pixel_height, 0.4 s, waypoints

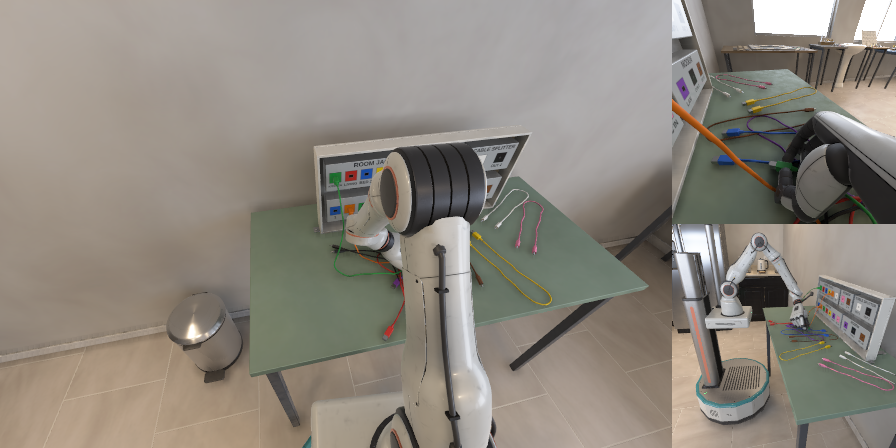R 257 730 602, 22 85 47, 91 -1 -41, 0, tips 21 57 154, 25 86 156, 9 64 89, -14 61 80, -31 59 72. Base. Camera 731, 0 70 72, 100 0 0

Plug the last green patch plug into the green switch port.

R409252008502498509500t507526485i506475485m500500500r500501500l501499501 B500500500
